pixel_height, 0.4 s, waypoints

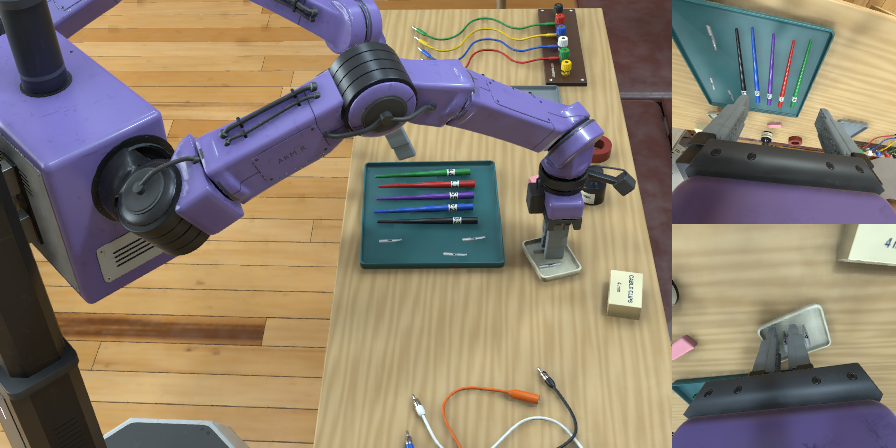R 265 1057 1118, -2 100 0, 1 0 -100, 16. L 51 954 1289, 36 93 -2, 7 0 100, 94. Camera 1074, -4 66 75, 100 6 0

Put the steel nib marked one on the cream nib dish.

R553239030500500500505 L404130120500500500501
